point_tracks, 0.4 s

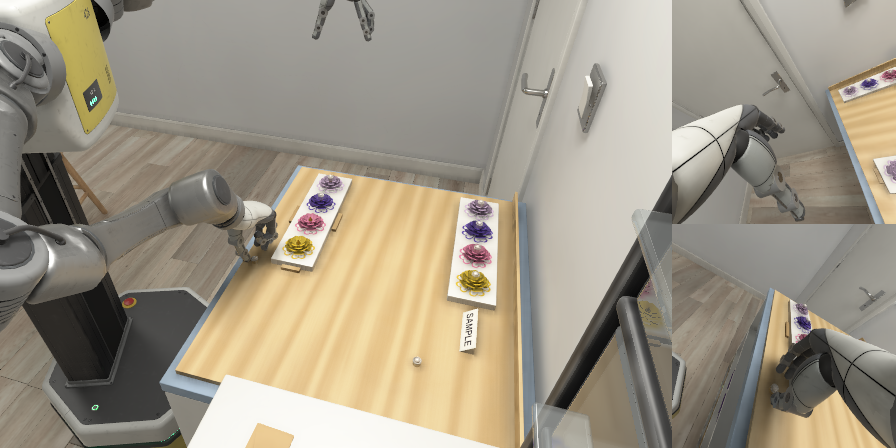R -169 50 963, -1 77 64, 56 -53 64, 29, tips 15 28 134, 26 74 135, 7 73 135, -11 43 71. L 14 -448 1117, -1 77 64, -100 4 -8, 104, tips 9 10 133, 25 -112 135, 6 -113 135, -11 -113 131. Base. Camera 702, 1 -77 -64
0: (245.8, 200.7, 0.886)
1: (244.1, 254.6, 0.947)
2: (260.3, 241.0, 0.978)
3: (0.015, 0.028, 0.134)
4: (0.026, 0.074, 0.135)
5: (0.007, 0.073, 0.135)
6: (-0.011, 0.043, 0.071)
10: (342.2, -22.4, 1.040)
11: (314.8, 33.8, 1.112)
12: (366.8, 33.1, 1.122)
13: (0.009, 0.010, 0.133)
14: (0.025, -0.112, 0.135)
15: (0.006, -0.113, 0.135)
16: (-0.011, -0.113, 0.131)
base: (0.000, 0.000, 0.000)

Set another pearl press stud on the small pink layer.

0: (246.3, 206.8, 0.895)
1: (245.1, 259.4, 0.957)
2: (260.2, 246.6, 0.987)
3: (0.015, 0.031, 0.134)
4: (0.026, 0.073, 0.135)
5: (0.007, 0.071, 0.135)
6: (-0.011, 0.043, 0.070)
10: (342.1, -22.4, 1.040)
11: (314.8, 33.8, 1.112)
12: (366.8, 33.1, 1.122)
